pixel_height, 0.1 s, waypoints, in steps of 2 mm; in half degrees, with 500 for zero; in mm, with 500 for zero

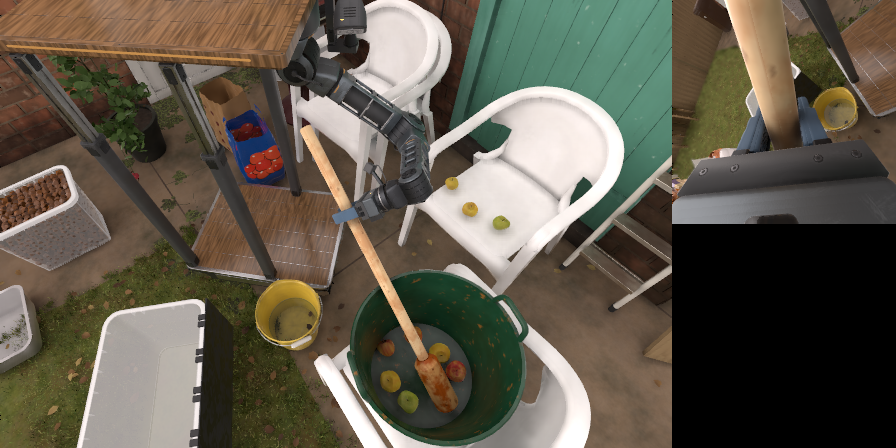R -41 844 587, -86 50 -1, 29 53 80, 37. Camera 1765, -5 83 55, 100 6 0

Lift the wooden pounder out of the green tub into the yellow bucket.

R341216474499500500463
